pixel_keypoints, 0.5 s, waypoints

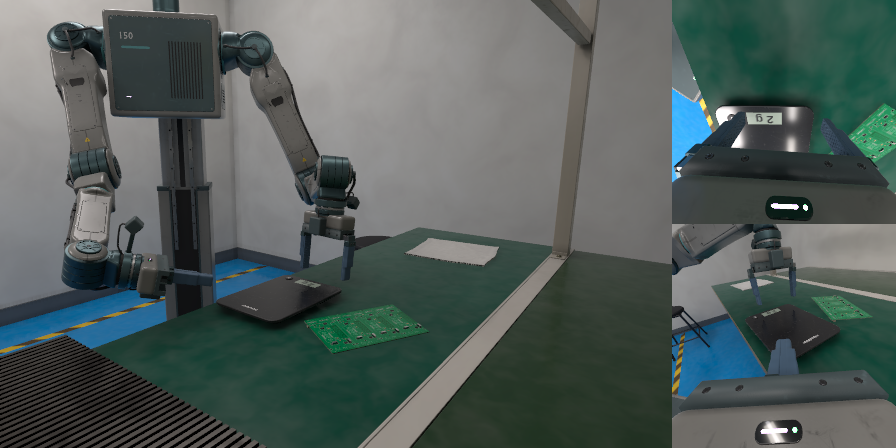R -252 108 887, 90 17 40, 37 19 -91, 0. L -25 97 997, -9 99 12, 75 15 -64, 110. Camera 353, 1 -98 -20

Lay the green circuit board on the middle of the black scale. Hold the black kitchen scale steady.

R304569499 L533503378538608352500578390
